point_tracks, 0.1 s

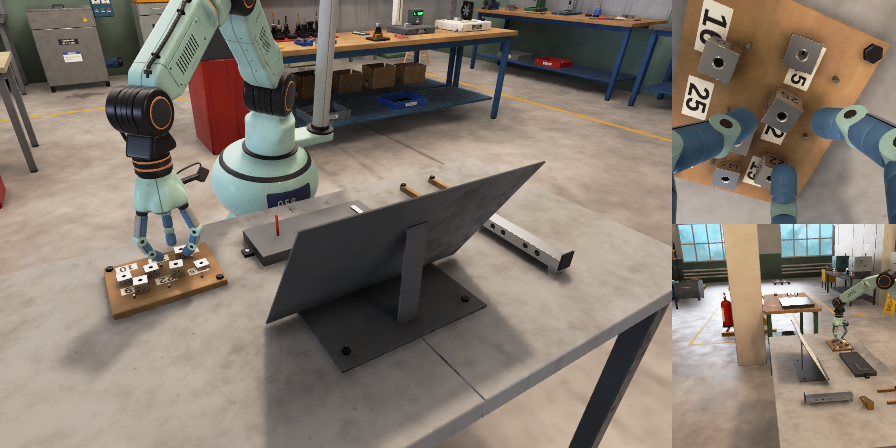R -301 42 803, 0 86 50, 37 47 -80, 39, tips 0 -28 147, 24 14 147, -24 14 147. Base. Camera 1400, 0 -86 -50
0: (157.6, 186.8, 0.743)
1: (170.0, 238.0, 0.827)
2: (172.2, 254.4, 0.779)
3: (0.000, -0.028, 0.147)
4: (0.024, 0.014, 0.147)
5: (-0.024, 0.014, 0.147)
base: (0.000, 0.000, 0.000)

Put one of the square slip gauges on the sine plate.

0: (158.5, 193.6, 0.749)
1: (170.6, 243.7, 0.833)
2: (173.1, 260.4, 0.786)
